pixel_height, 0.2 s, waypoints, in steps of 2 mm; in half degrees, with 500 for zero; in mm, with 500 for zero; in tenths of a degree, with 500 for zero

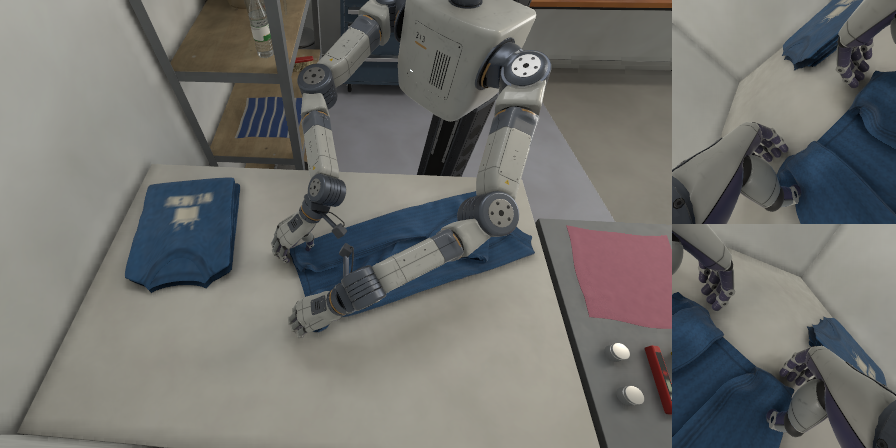R -128 818 432, -3 100 -2, -88 -3 -46, 51, tips 15 14 124, 21 80 126, 4 79 125, -13 80 122, -28 82 109. L -73 818 251, -4 100 0, 99 4 13, 50, tips 15 -14 125, 21 -79 125, 4 -80 125, -13 -79 121, -27 -82 109. Base. Camera 1641, -2 84 54, 100 2 0

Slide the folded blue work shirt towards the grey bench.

R296252410500500500499t500500500i500500500m500500500r500500500 L314317410500500500501t500500500i500500500m500500500r500500500l500500500 B500500500
